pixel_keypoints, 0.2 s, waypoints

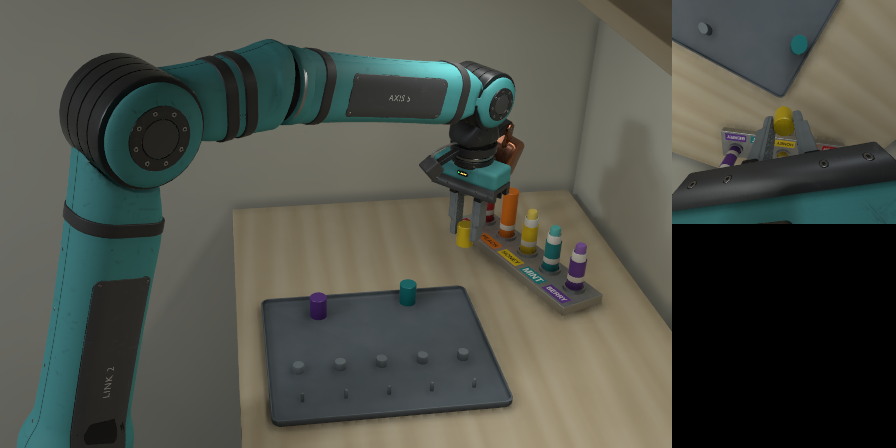R 203 8 1376, -1 86 51, -76 -33 56, 26. Camera 823, 0 -86 -51

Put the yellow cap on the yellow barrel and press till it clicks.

R669373523667478527656472516
